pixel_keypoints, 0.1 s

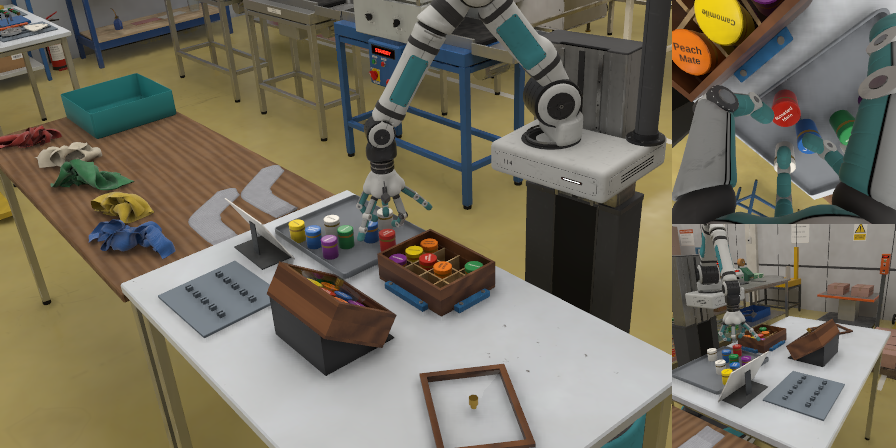R 133 -6 1995, 10 87 48, -58 -33 74, 46, tips 0 -31 133, 112 -37 129, 18 25 133, -18 25 133, -112 -36 129. Base. Camera 1044, -10 -87 -48

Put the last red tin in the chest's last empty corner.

R546433500559503498541488501t500500500i500500501m500500500r500499500l500500500 B500500500
